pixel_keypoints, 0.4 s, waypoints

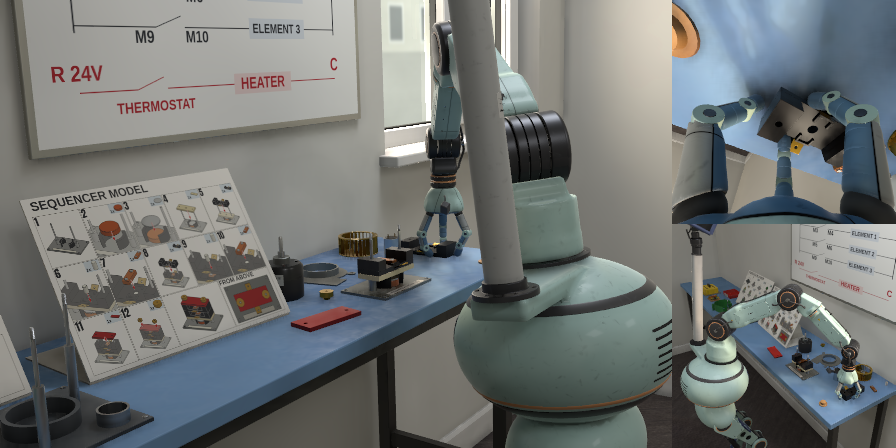R 255 59 1906, 4 98 19, -82 -8 57, 58, tips 0 -33 146, 34 20 146, -33 19 146. Base. Camera 445, -4 -98 -19

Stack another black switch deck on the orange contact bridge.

R606462500620539501594536499t500508500i501500500m499500500 B500500500
